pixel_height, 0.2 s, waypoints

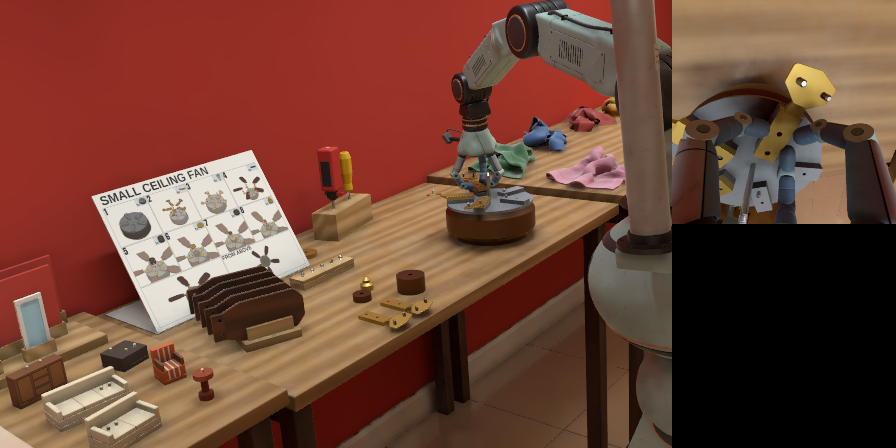R 299 515 1912, 4 99 9, 98 -6 21, 25, tips 0 -25 133, 13 12 130, -13 12 130. Base. Camera 617, -3 29 96, 99 11 0

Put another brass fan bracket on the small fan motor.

R480188097499500499485t500509495i498493496m503494497 B500500500
